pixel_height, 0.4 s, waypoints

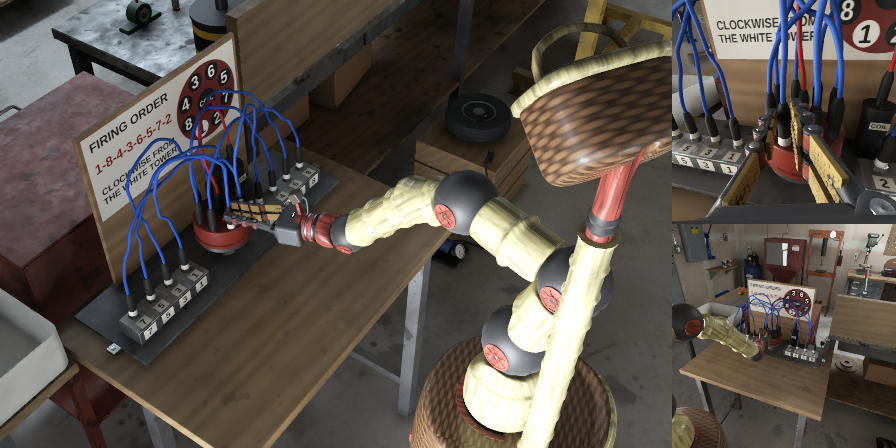R -232 1269 1321, -92 13 36, 36 -1 93, 16. Base. Camera 1440, 0 70 71, 100 0 0

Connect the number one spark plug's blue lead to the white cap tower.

R235211176500500501515 B500500500
